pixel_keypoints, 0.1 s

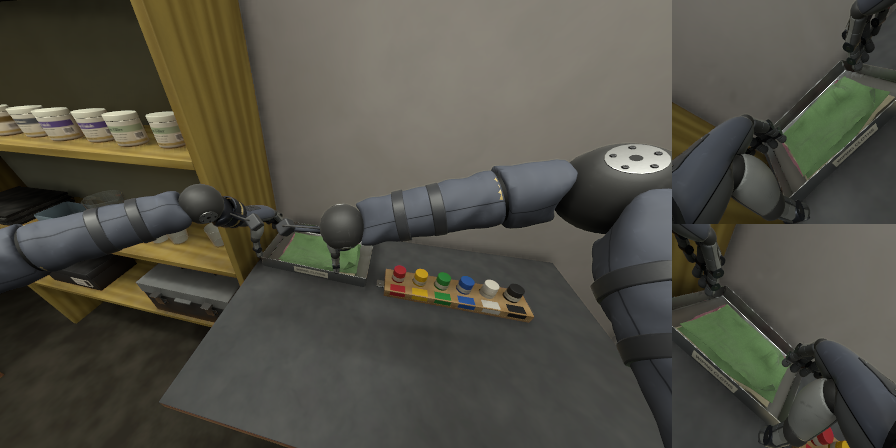R 4 72 567, 1 72 69, 7 -69 72, 80, tips 15 -1 124, 21 94 125, 4 94 125, -12 95 122, -28 96 107. L -176 44 608, 6 73 68, -45 63 -64, 80, tips 15 1 125, 21 -94 126, 4 -94 125, -13 -94 122, -27 -93 108. Base. Camera 535, 0 -81 -58

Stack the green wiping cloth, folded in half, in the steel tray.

R494500401493582412496533415t500499500m500500500r500500500l500500500 L409479411411554420436517421t500500500i500500500m500500500r500500500l499498499 B500500500
